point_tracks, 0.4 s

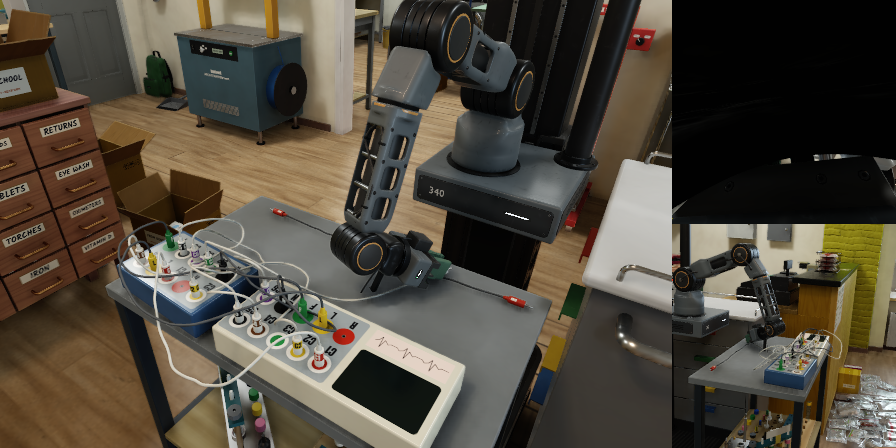R 186 77 833, 80 20 56, -41 -49 77, 12. Base. Camera 1372, 1 -85 -53
0: (388.4, 253.9, 0.765)
1: (441.6, 269.7, 0.821)
2: (431.5, 260.0, 0.845)
base: (0.000, 0.000, 0.000)

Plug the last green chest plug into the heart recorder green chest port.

0: (392.8, 236.9, 0.756)
1: (444.9, 254.4, 0.814)
2: (436.1, 246.4, 0.835)
